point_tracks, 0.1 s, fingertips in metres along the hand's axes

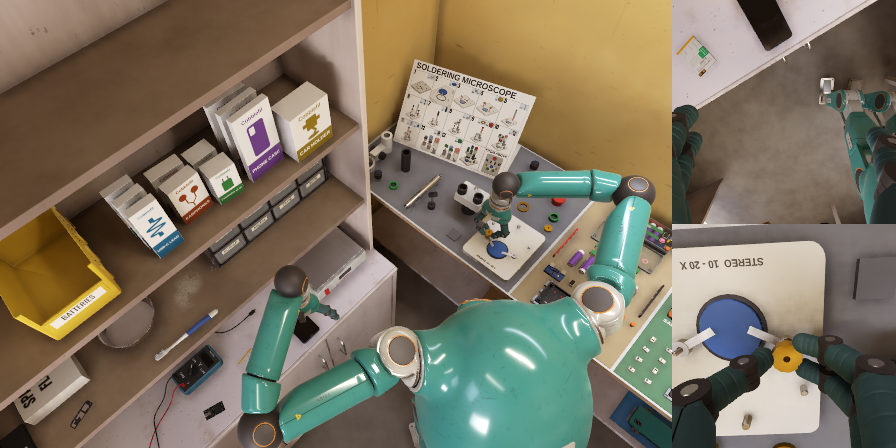R 477 24 1481, 8 55 83, -69 -57 44, 14, tips 0 -16 145, 12 15 146, -12 16 147. L -75 250 1216, 9 54 83, 98 -21 3, 126, tips 0 75 145, 12 -74 147, -12 -74 147. Base. Camera 1350, -9 -54 -84
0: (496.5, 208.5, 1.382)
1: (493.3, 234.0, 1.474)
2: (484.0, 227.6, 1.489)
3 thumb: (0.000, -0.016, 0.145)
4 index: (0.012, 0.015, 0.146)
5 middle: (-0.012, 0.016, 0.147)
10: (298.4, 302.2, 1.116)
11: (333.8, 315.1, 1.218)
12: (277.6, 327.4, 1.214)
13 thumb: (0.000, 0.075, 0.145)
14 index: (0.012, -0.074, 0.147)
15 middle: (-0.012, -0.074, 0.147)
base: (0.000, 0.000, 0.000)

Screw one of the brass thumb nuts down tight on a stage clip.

0: (496.2, 209.4, 1.385)
1: (491.0, 233.5, 1.481)
2: (485.7, 229.8, 1.490)
3 thumb: (0.000, -0.001, 0.139)
4 index: (0.012, 0.003, 0.142)
5 middle: (-0.012, 0.003, 0.142)
